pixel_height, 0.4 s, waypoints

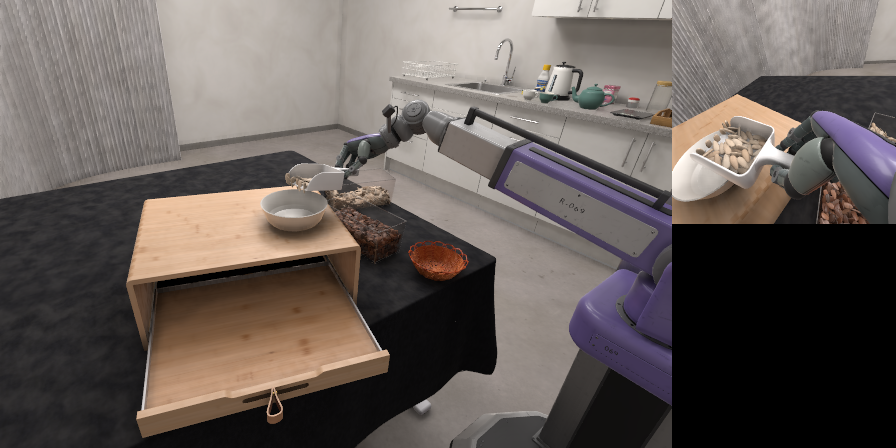R 29 340 910, -47 69 -55, -70 9 71, 12, tips 16 33 121, 23 63 123, 6 57 122, -8 29 64, -17 31 57. Camera 594, 2 47 88, 100 -4 0

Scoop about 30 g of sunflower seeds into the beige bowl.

R340173255500498500488t501517493i499489497m500494497r500500499l501500501
